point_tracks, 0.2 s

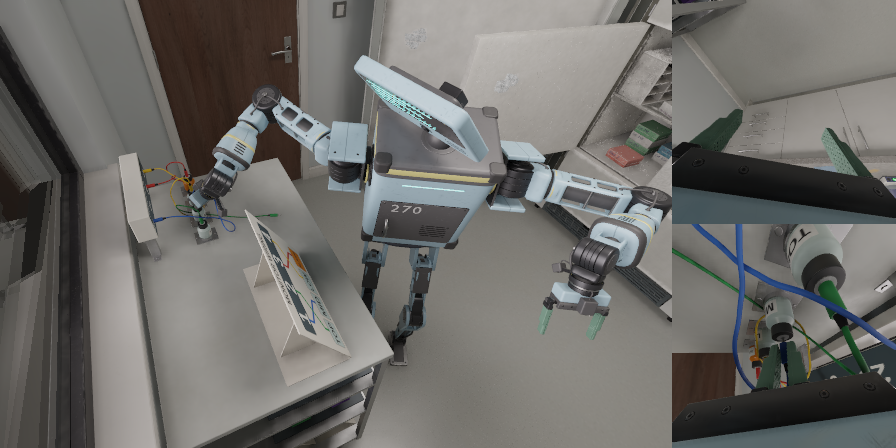R -491 -79 1329, -60 24 77, -53 61 -60, 10. L 572 265 932, -9 92 37, 99 10 -2, 110. Base. Camera 1031, 5 -69 -73
0: (207.7, 190.2, 1.237)
1: (199.5, 198.1, 1.338)
2: (193.1, 203.0, 1.320)
10: (581.5, 288.3, 0.888)
11: (592.0, 332.8, 0.931)
12: (539.1, 327.0, 0.934)
base: (0.000, 0.000, 0.000)

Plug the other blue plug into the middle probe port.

0: (207.8, 192.5, 1.245)
1: (199.1, 201.5, 1.344)
2: (194.9, 204.8, 1.332)
10: (581.4, 288.3, 0.888)
11: (591.9, 332.8, 0.931)
12: (539.0, 327.0, 0.934)
